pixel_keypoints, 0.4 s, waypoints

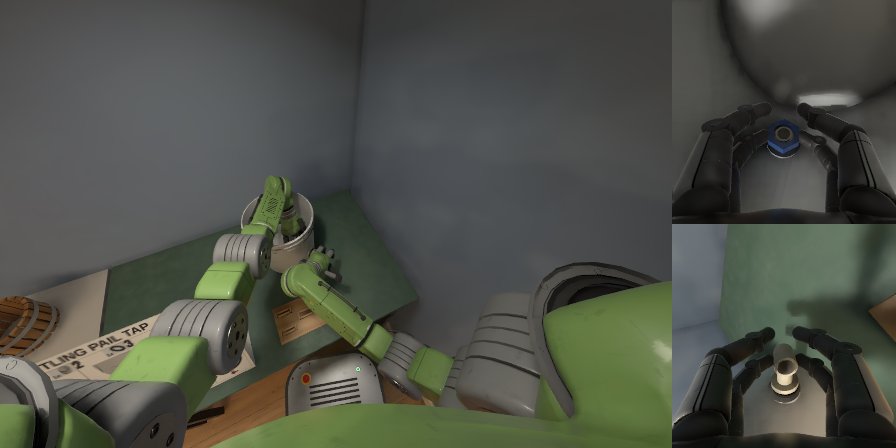R -36 130 824, 23 -7 97, -30 94 14, 18, tips 18 -17 146, 18 17 146, -18 20 147, -18 -19 147. L -129 96 851, 24 84 49, 37 -55 75, 27, tips 18 21 147, 18 -21 146, -18 -23 147, -18 23 147. Base. Camera 815, 0 -58 -82

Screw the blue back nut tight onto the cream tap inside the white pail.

R488528519491547509489553491t500505498i500493497m500490496r500509497 L455496500469529505461543495t500500500i500500500m500537482r500463482 B500500500
